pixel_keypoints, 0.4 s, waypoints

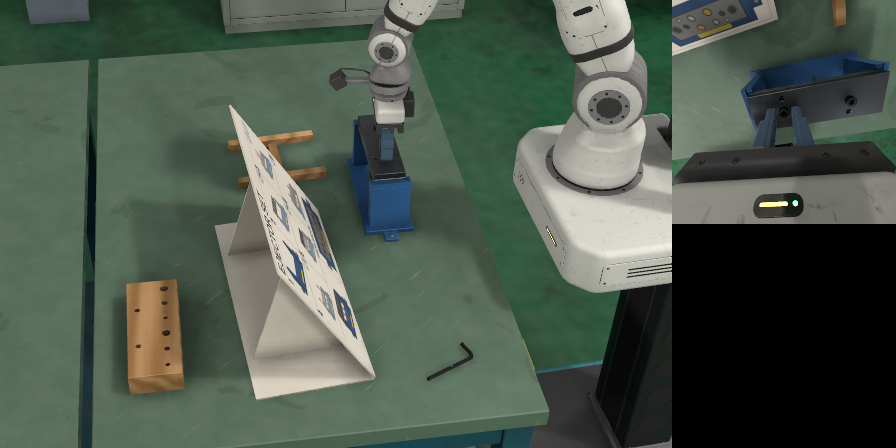R 89 -135 1994, 0 75 66, -5 -66 75, 20. Base. Camera 2195, 1 -75 -66

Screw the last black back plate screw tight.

R551253477543359471539318486 B500500500
